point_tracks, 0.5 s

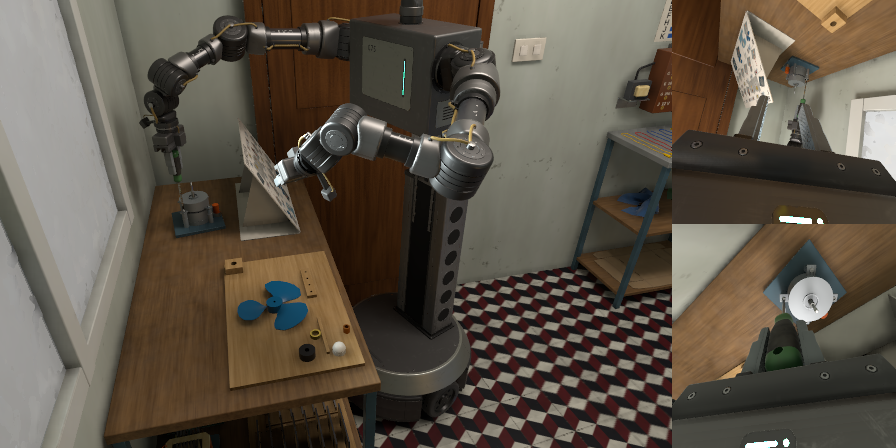R -491 -172 1487, 2 86 52, 19 -51 84, 33. L -118 -110 1183, -44 20 88, -82 31 -48, 40. Base. Camera 842, -2 -86 -52
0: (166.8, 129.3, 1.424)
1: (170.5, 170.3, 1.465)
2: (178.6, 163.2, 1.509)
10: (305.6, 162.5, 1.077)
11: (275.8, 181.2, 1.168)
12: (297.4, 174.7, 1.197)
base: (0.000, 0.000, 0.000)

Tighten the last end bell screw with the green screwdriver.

0: (166.8, 128.9, 1.426)
1: (179.1, 167.6, 1.480)
2: (169.9, 164.9, 1.498)
10: (305.5, 162.2, 1.077)
11: (275.7, 180.8, 1.168)
12: (297.3, 174.4, 1.197)
